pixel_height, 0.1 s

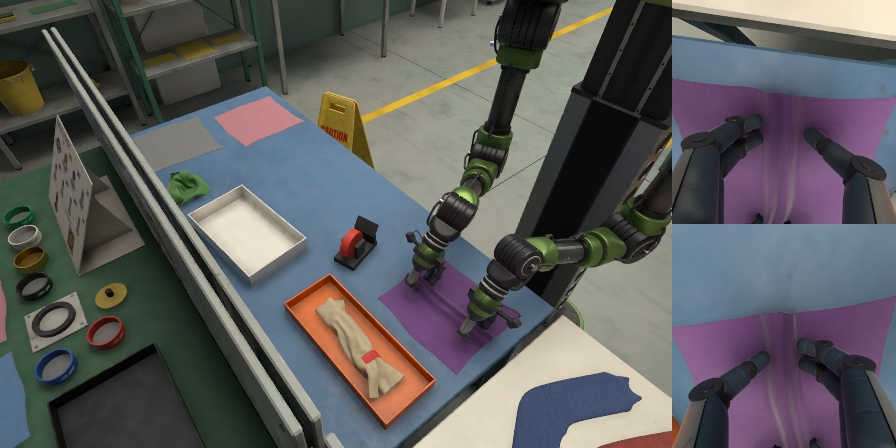R 204 927 669, 0 100 0, 81 0 58, 29, tips 0 -24 145, 12 22 146, -12 23 146. L 308 927 529, 0 100 0, -79 0 -61, 44, tips 0 30 145, 12 -31 147, -12 -30 147. Base. Camera 944, -2 72 69, 100 3 0

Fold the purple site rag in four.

R422282014500500500519t500490500i500511500m500510500 L474328015500500500503t500500501i500498501m500496500 B500500500
